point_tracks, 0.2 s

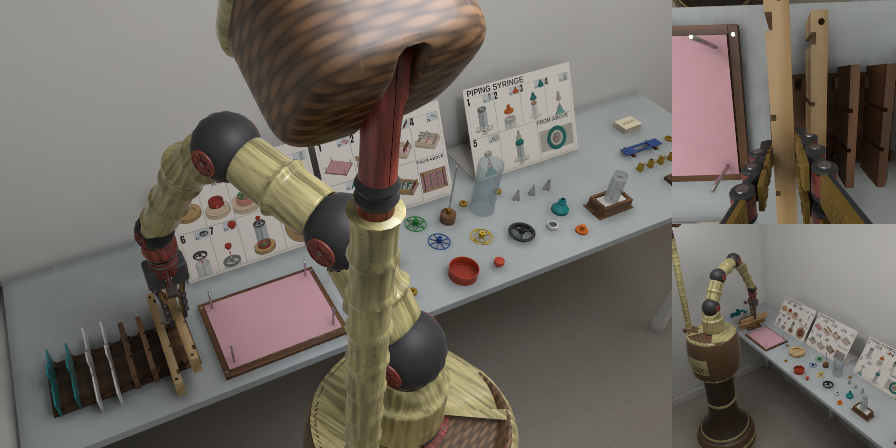R -380 211 1493, -1 71 70, -90 30 -32, 19. Base. Camera 1317, 0 -72 -69
0: (167.0, 278.5, 1.409)
1: (183.8, 308.5, 1.499)
2: (167.7, 314.1, 1.486)
base: (0.000, 0.000, 0.000)

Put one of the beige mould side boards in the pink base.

0: (177.5, 267.7, 1.384)
1: (190.0, 300.2, 1.472)
2: (182.2, 304.1, 1.463)
